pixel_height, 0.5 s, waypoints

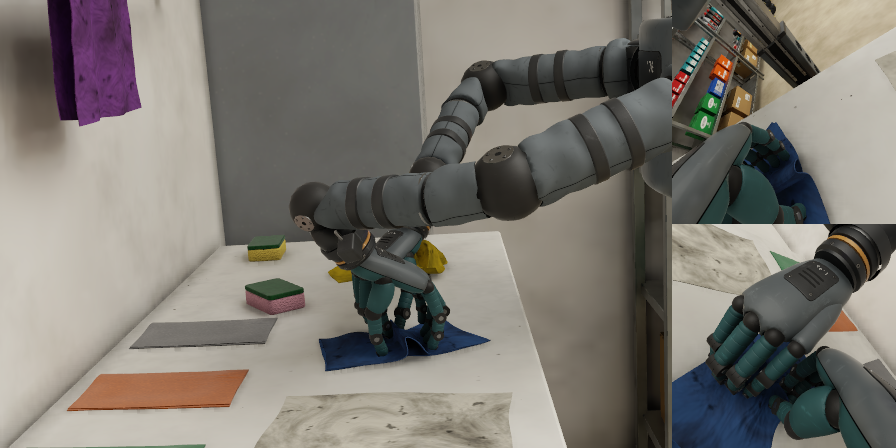R 49 386 1194, 2 100 -8, -79 -3 -61, 0, tips 23 46 121, 20 59 126, 3 53 124, -13 50 122, -27 51 110. L 62 385 1119, 0 100 9, -98 2 -22, 52, tips 15 -13 124, 21 -80 125, 4 -80 125, -13 -81 122, -28 -83 109. Camera 401, -2 19 98, 100 8 0

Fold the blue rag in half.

R395329009501500498500t497522488i500478491m502494497r500502500l499502500 L406345012500500500499t500500500i500500500m500500500r500500500l500500500
